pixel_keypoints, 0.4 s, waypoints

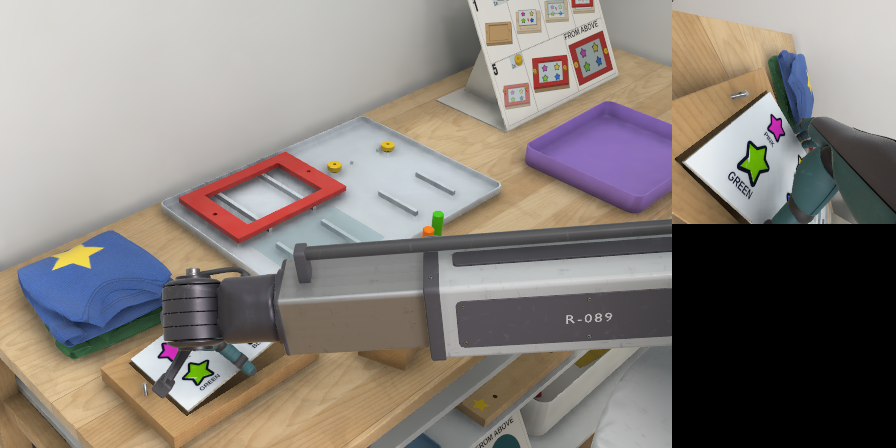R -162 160 1172, 39 48 79, -70 -40 59, 93, tips 15 -24 116, 22 118 110, 4 116 116, -12 114 114, -29 108 94. Base. Camera 842, 3 -83 -56

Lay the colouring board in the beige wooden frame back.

R329630502405714503353654502t499501500i500496502m500497501r499499500l500500500 B500500500
